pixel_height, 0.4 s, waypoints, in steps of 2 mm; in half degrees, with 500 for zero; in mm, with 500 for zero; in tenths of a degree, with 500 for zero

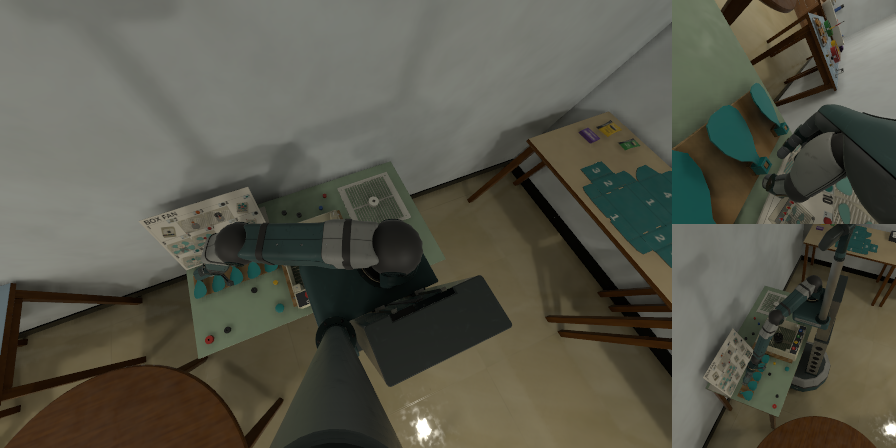R -541 991 168, -12 94 32, -93 1 -36, 14, tips 15 26 124, 15 67 126, 7 44 74. Base. Camera 1790, 0 93 36, 100 0 0

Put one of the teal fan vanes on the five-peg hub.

R214270387499501500500t500500500i500500500m500500500 B500500500
